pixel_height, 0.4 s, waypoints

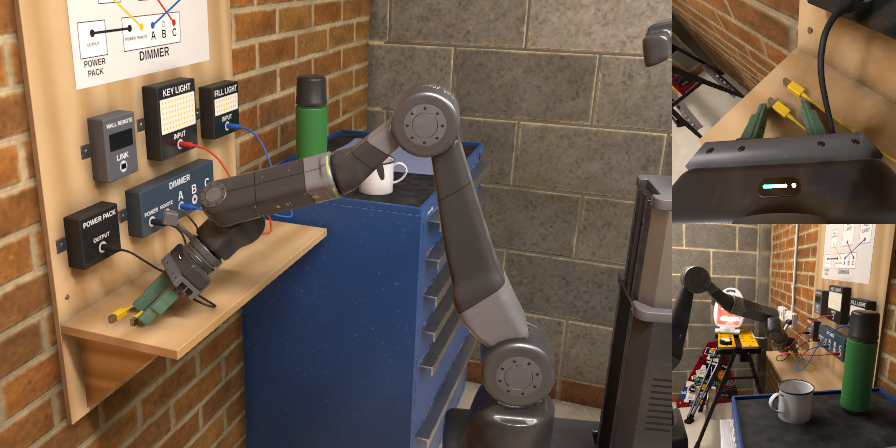R -323 573 1168, -71 64 -30, -39 0 92, 48. Base. Camera 589, 0 33 94, 100 -1 0

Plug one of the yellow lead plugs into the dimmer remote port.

R143309016500499499453 B500500500
